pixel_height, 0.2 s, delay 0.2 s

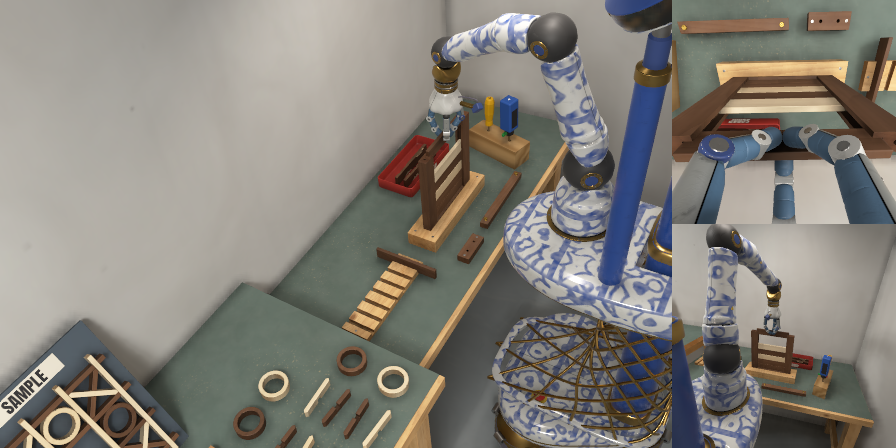R 133 1092 1436, -4 100 2, -91 -3 -42, 8, tips 0 -11 145, 8 3 145, -14 8 147. Base. Camera 1395, -11 69 72, 99 15 0

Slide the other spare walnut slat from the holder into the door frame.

R446142272500500500492t500502499i496500498m510494495 B500500500
